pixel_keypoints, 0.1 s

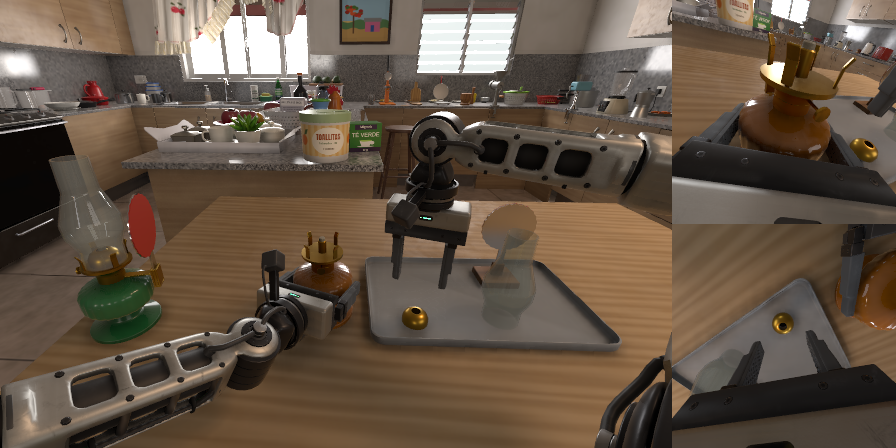R 131 79 490, 0 91 42, -93 -16 34, 60. L -19 100 545, 40 -23 89, 92 17 -36, 99. Base. Head -38 25. Camera 1176, 0 -91 -42

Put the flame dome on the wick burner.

R591477509608590509557574508 L452634500518596503461573497 B500500500
